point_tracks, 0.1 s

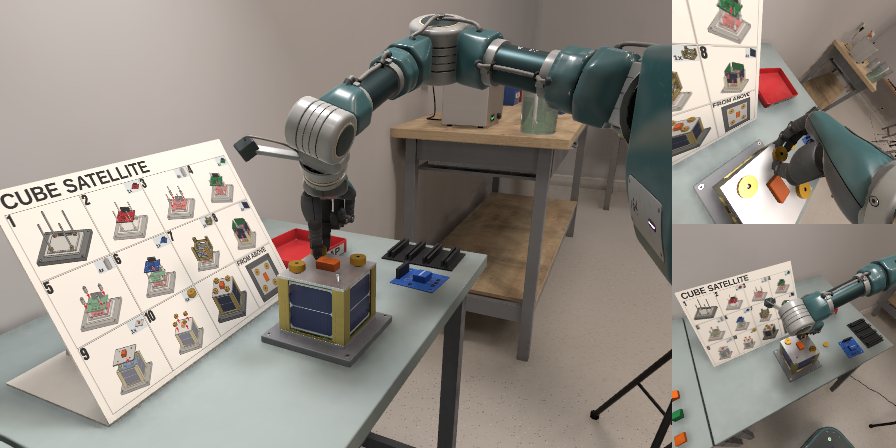R -27 35 843, 1 95 31, 6 -31 95, 19, tips 15 30 124, 24 63 126, 6 64 126, -10 40 66, -21 39 59. Base. Camera 420, -1 -95 -31
0: (316.6, 169.8, 0.806)
1: (316.7, 249.9, 0.824)
2: (318.9, 241.3, 0.861)
3: (0.015, 0.030, 0.124)
4: (0.024, 0.063, 0.126)
5: (0.006, 0.064, 0.126)
6: (-0.010, 0.040, 0.066)
7: (-0.021, 0.039, 0.059)
base: (0.000, 0.000, 0.000)

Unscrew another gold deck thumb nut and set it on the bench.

0: (316.6, 170.3, 0.806)
1: (317.4, 248.6, 0.832)
2: (318.7, 243.5, 0.854)
3: (0.016, 0.038, 0.122)
4: (0.023, 0.060, 0.124)
5: (0.006, 0.060, 0.124)
6: (-0.010, 0.040, 0.064)
7: (-0.021, 0.039, 0.057)
